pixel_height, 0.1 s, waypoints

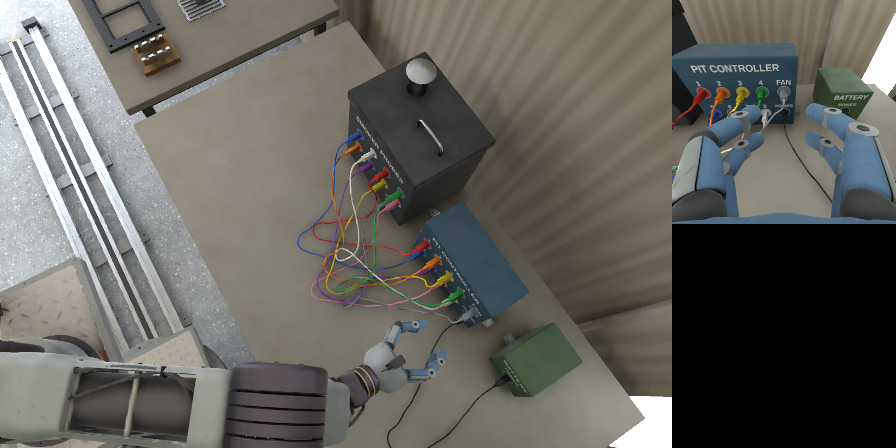R 188 1021 93, 81 35 48, 51 -1 -86, 50, tips 18 -33 147, 18 33 147, -18 33 147, -18 -33 147. Base. Camera 1175, 0 95 32, 100 0 0

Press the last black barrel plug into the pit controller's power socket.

done
